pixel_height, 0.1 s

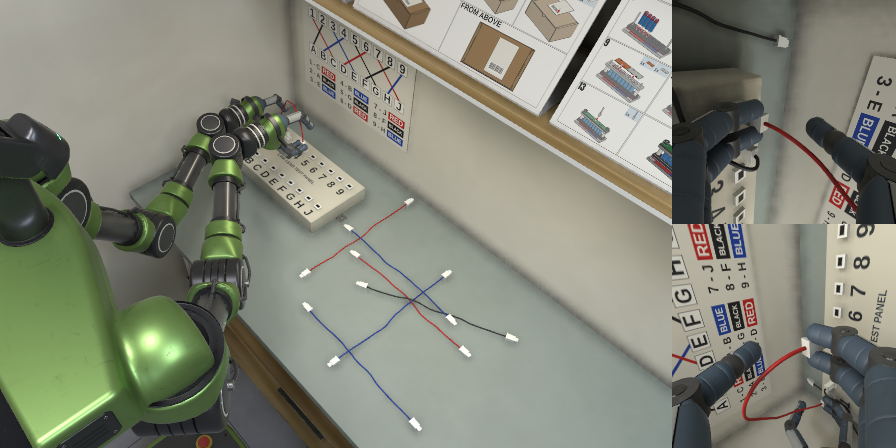R -82 1013 1163, 62 58 53, -43 82 -39, 36, tips 0 -27 145, 12 26 146, -12 26 146. L -164 1122 1369, 60 59 54, 43 -81 41, 34, tips 0 27 145, 12 -24 147, -12 -24 146. Base. Camera 1218, 0 76 65, 100 0 0

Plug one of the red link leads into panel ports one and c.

R303135205500500500501t500500500i500500500m500500500 L278118091500500500501t500500500i500499500m500499500 B500500500
